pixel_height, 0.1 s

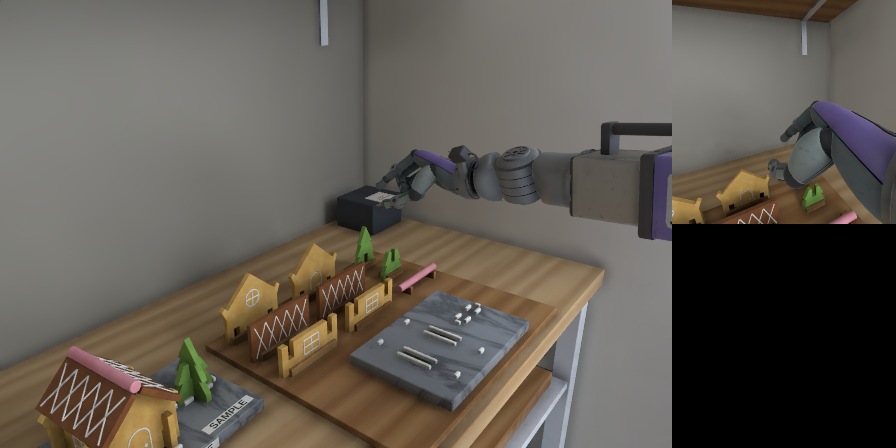R 77 296 887, -80 58 14, -13 -39 91, 15, tips 15 24 122, 15 71 123, 6 37 87, -8 32 78, -18 32 71. Base. Camera 506, -1 37 93, 100 2 0

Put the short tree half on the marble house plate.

R388199182497486487501t500500500i500501500m501499499r499500500l500500500 B500500500
